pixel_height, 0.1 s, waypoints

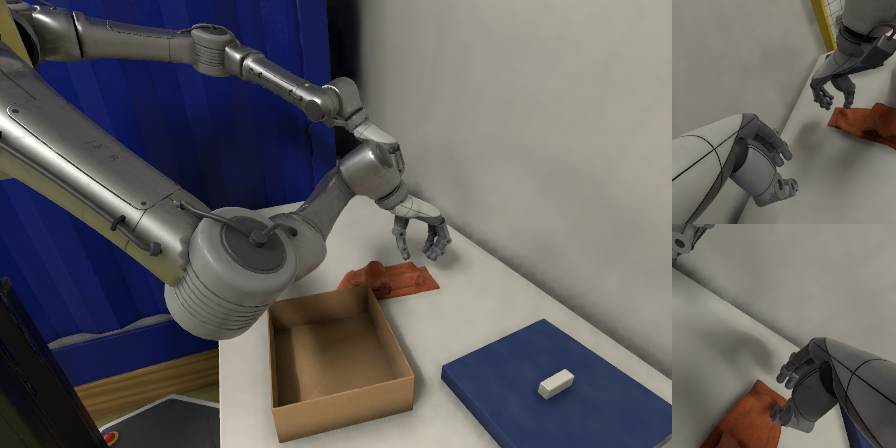R 149 384 612, 0 100 0, 98 0 19, 31, tips 15 27 134, 25 75 136, 6 74 135, -11 76 131. L 95 296 813, 0 100 0, -92 0 39, 26, tips 15 -30 134, 25 -72 135, 7 -72 135, -11 -72 131. Base. Camera 456, -3 45 89, 100 6 0

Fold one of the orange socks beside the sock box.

R410262044500500500499t500500500i500500499m500500500r500500500 L379181160500499500501t500500500m500500501r500501501 B500500500
